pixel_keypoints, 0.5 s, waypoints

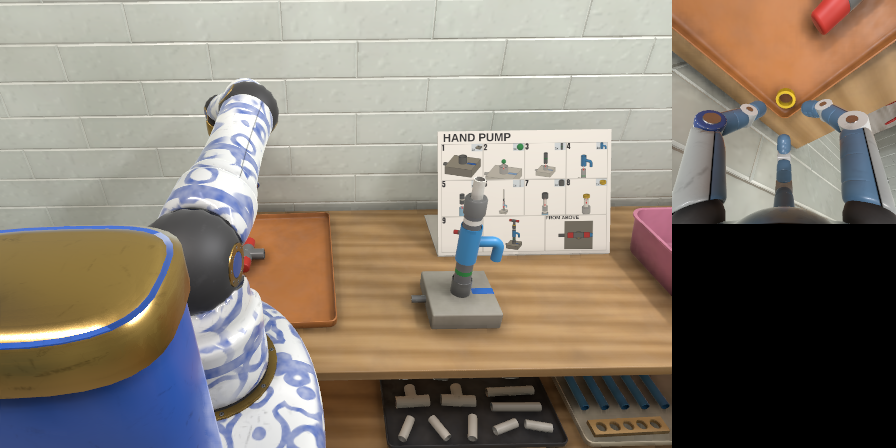R -263 -58 1198, -1 79 61, -95 19 -26, 47, tips 0 -31 147, 27 16 147, -27 16 147. Base. Camera 1442, -1 -84 -54

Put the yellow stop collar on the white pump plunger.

R394427521410482519389487521t500502500i498499500m503499500 B500500500
